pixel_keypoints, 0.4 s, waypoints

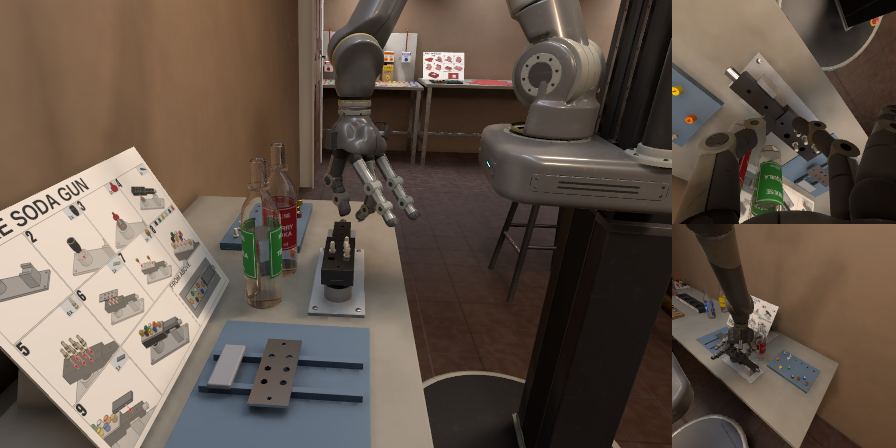R 33 -32 877, 0 95 32, 67 24 -70, 22, tips 0 -24 176, 30 123 159, 0 21 178, -30 124 158. Base. Camera 451, 2 -92 -39

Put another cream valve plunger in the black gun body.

R486348644481427637491432639t500500500i500503497m500500500r500501499 B500500500
